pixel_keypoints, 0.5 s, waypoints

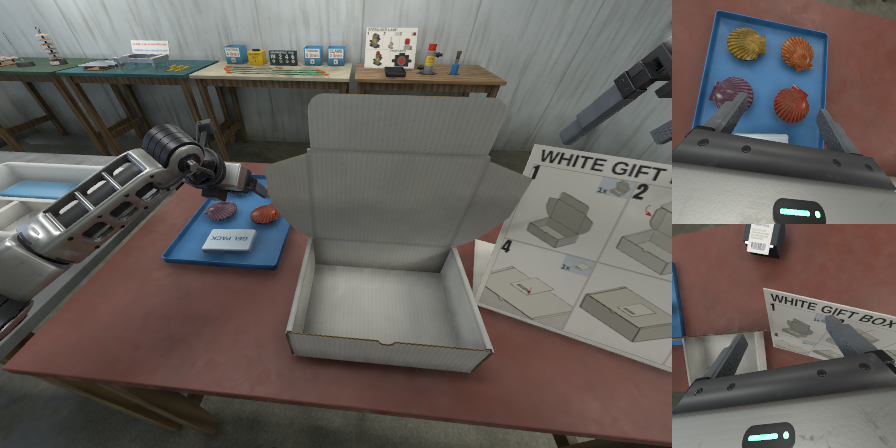R 354 -114 308, -1 34 94, 100 -1 2, 110. L -220 -78 577, 11 15 98, 99 12 -12, 96. Base. Head 3 42. Camera 441, 0 -74 -67

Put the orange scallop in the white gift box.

R901206500 L426423774459440735421437718
